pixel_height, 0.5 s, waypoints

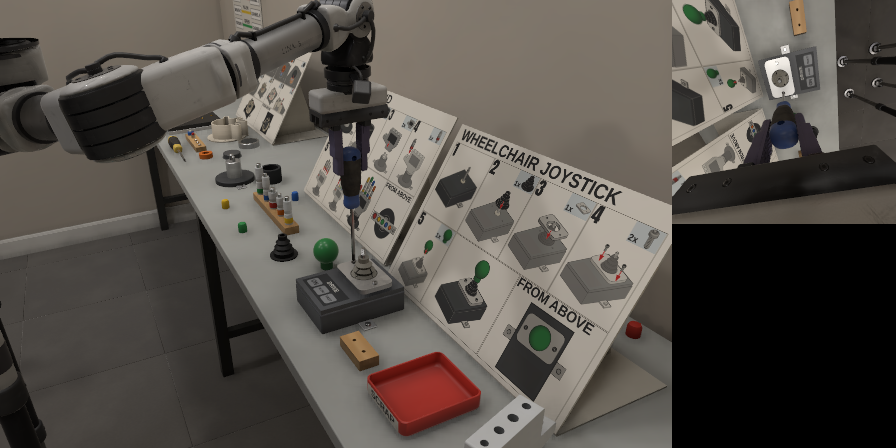R 10 306 855, 0 100 0, -90 0 -43, 31. Base. Camera 541, -2 43 90, 100 4 0

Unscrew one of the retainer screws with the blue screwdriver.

R350165233501375500491
